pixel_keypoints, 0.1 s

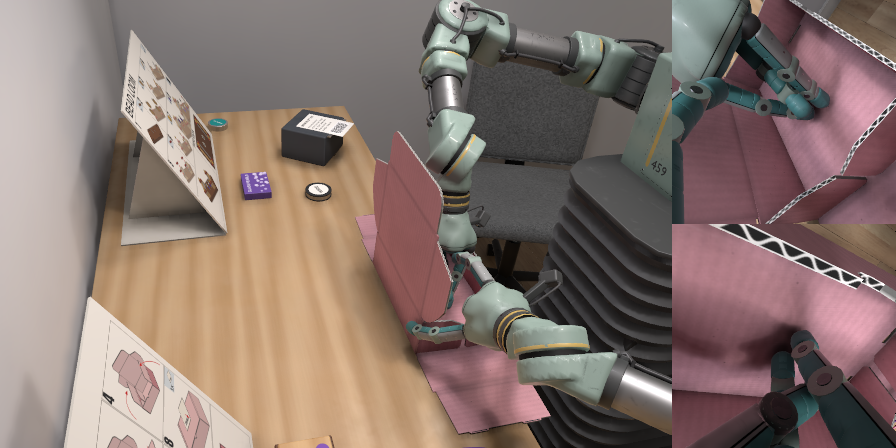R 172 116 989, -4 94 34, 16 34 -92, 25, tips 0 34 130, 9 10 155, -13 6 155. L 190 105 898, -23 -19 96, 89 37 28, 139, tips 0 91 141, 45 -26 152, -73 -54 139. Base. Camera 675, 4 -82 -57

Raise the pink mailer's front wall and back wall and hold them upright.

R607508504597596511608620502t500500500i505503501m485505502 L658644518659623514582576517t500477508i500500500m519523510 B500500500
